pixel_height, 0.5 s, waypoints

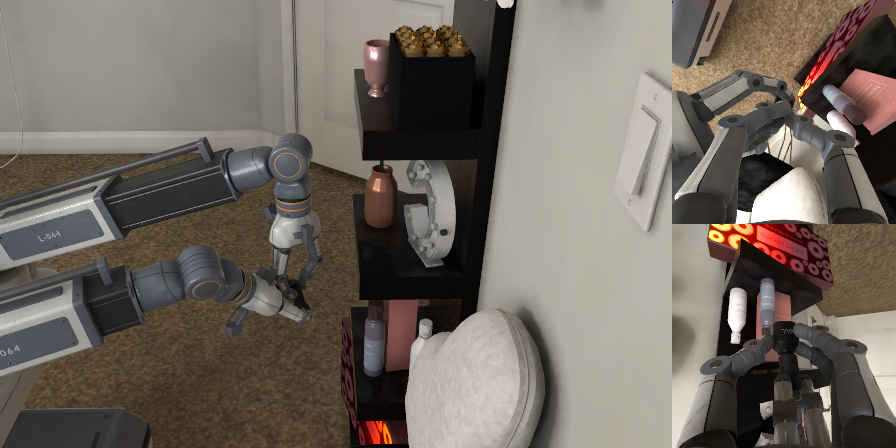R -67 760 997, 57 66 49, -65 0 76, 20, tips 0 -19 145, 12 18 146, -12 19 146. L -65 713 1009, 3 100 -3, 80 0 60, 0, tips 0 7 144, 12 -1 143, -12 -19 148. Camera 967, 0 50 86, 100 0 0

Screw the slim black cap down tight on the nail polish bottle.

R297308207500499500485t500523490i500483493m500480492 L301282255500500500500t500484491i500499500m500524489
